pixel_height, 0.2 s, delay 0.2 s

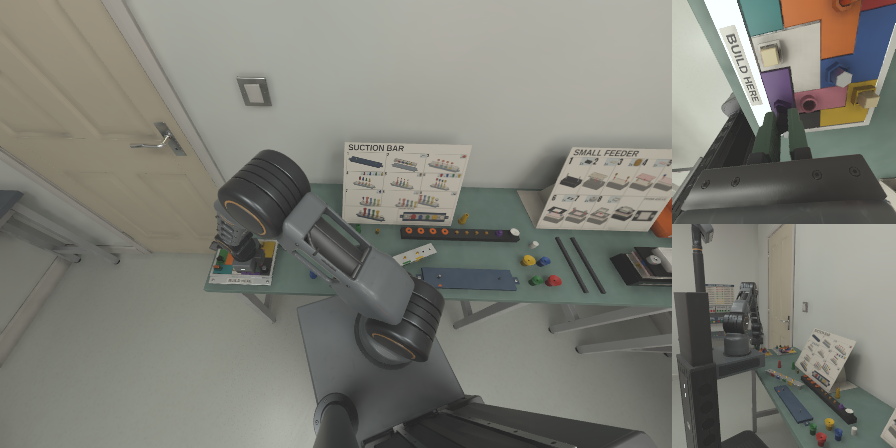R -266 730 309, -1 100 -1, 4 1 100, 13. Base. Camera 785, 0 84 54, 100 0 0

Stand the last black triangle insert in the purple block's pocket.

R253265051500500500487 B500500500
